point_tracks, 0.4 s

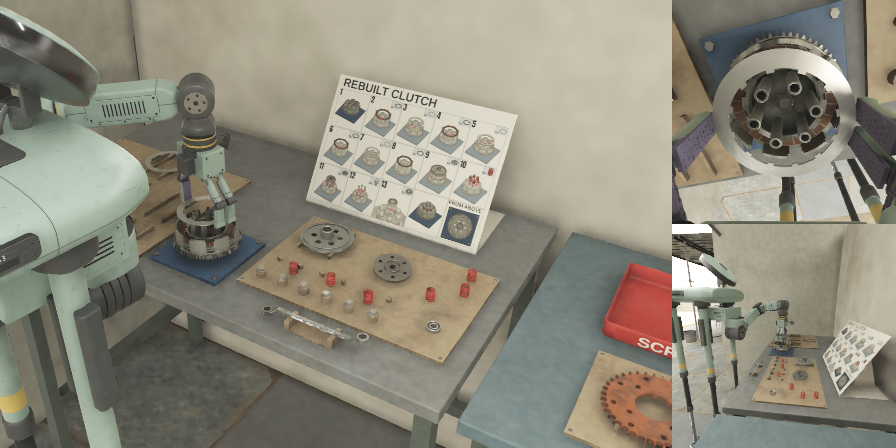R -262 -27 1462, -3 85 53, 72 39 -58, 112. Base. Camera 856, 3 -85 -53
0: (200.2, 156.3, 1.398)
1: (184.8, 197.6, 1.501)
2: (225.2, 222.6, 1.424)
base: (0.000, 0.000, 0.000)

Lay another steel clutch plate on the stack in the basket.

0: (200.7, 164.1, 1.407)
1: (186.0, 204.9, 1.509)
2: (225.1, 229.5, 1.434)
